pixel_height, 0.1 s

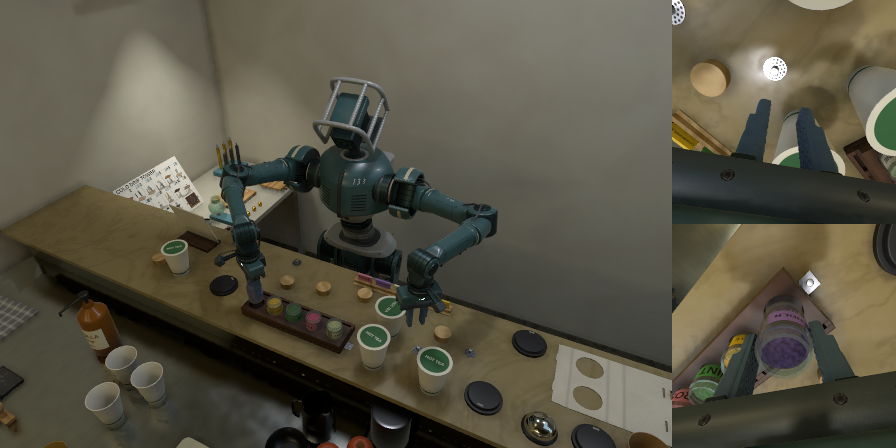R -274 960 1016, 0 100 1, -53 -1 85, 47. L 200 940 854, 0 100 1, -98 0 -21, 26. Base. Camera 1063, -1 58 81, 100 2 0

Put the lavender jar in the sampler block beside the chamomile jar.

R253286103500500500491 L420330085500499499500 B500500500
